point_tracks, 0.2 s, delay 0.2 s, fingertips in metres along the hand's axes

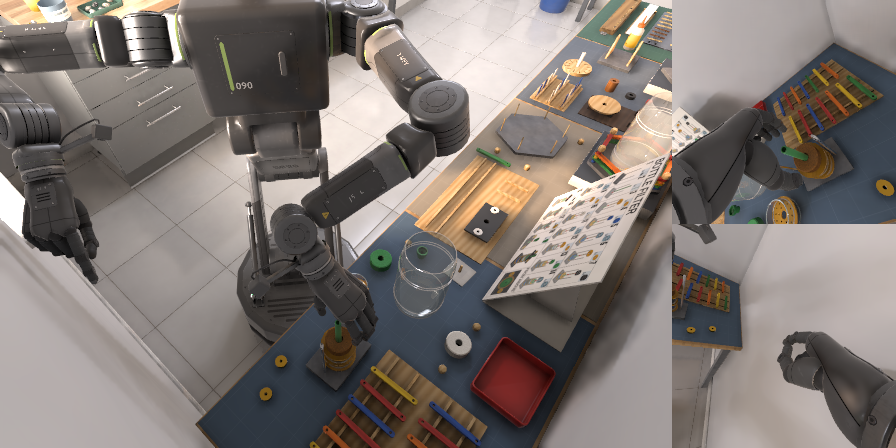R -423 50 703, 7 73 68, 29 64 -71, 0, tips 32 78 95, 29 110 122, 6 40 64, -10 37 59, -22 37 54. L 7 187 764, 2 61 79, -77 -49 40, 70, tips 15 -4 125, 21 -89 126, 4 -89 126, -13 -89 122, -28 -91 108. Base. Camera 893, -2 -61 -79
0: (50.2, 198.5, 0.622)
1: (89.1, 248.5, 0.711)
2: (87.5, 256.5, 0.696)
3 thumb: (0.032, 0.078, 0.095)
4 index: (0.029, 0.110, 0.122)
5 middle: (0.006, 0.040, 0.064)
6 ring: (-0.010, 0.037, 0.059)
7 little: (-0.022, 0.037, 0.054)
10: (337.4, 292.9, 0.669)
11: (320.2, 309.3, 0.782)
12: (357.9, 338.2, 0.746)
13 thumb: (0.015, -0.004, 0.125)
14 index: (0.021, -0.089, 0.126)
15 middle: (0.004, -0.089, 0.126)
16 ring: (-0.013, -0.089, 0.122)
17 little: (-0.028, -0.091, 0.108)
base: (0.000, 0.000, 0.000)

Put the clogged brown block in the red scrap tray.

3 thumb: (0.032, 0.078, 0.094)
4 index: (0.029, 0.110, 0.121)
5 middle: (0.005, 0.040, 0.065)
6 ring: (-0.010, 0.038, 0.059)
7 little: (-0.022, 0.038, 0.055)
10: (337.8, 307.7, 0.712)
11: (321.4, 321.3, 0.825)
12: (357.2, 349.2, 0.789)
13 thumb: (0.015, -0.003, 0.125)
14 index: (0.021, -0.090, 0.126)
16 ring: (-0.013, -0.090, 0.122)
17 little: (-0.028, -0.091, 0.109)
